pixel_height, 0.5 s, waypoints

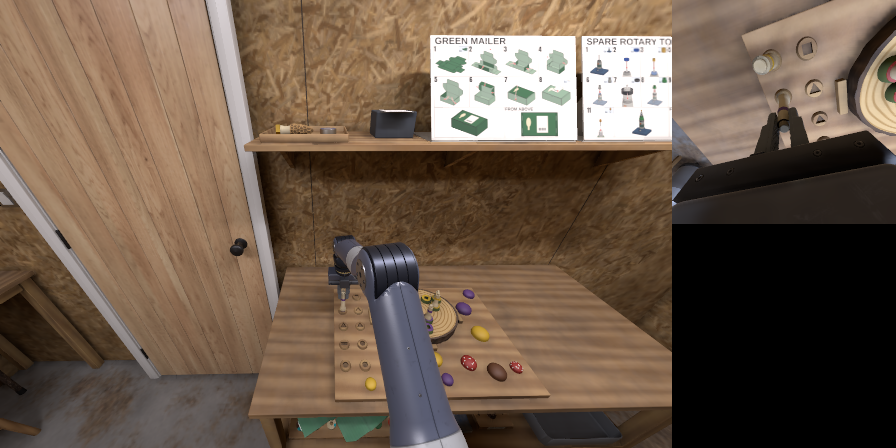R 28 651 608, 0 100 -1, 100 0 2, 16. Base. Camera 760, 0 49 87, 100 0 0

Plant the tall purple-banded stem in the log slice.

R355286168500497500484 B500500500
